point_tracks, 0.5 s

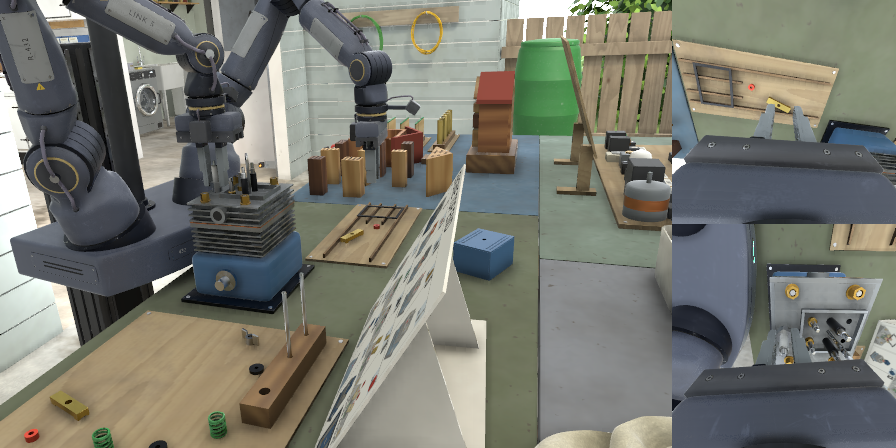R -223 -83 1018, 5 94 34, 97 3 -24, 20. L 81 -106 1186, 5 94 34, -26 34 -90, 26. Base. Camera 462, -5 -94 -34
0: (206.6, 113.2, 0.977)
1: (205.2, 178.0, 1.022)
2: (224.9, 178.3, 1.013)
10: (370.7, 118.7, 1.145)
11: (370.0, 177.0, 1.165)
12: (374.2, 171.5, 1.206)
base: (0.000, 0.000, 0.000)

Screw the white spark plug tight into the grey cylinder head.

0: (206.5, 113.4, 0.978)
1: (206.1, 176.3, 1.036)
2: (223.6, 180.5, 1.001)
10: (370.7, 118.8, 1.145)
11: (369.9, 177.1, 1.165)
12: (374.2, 171.6, 1.206)
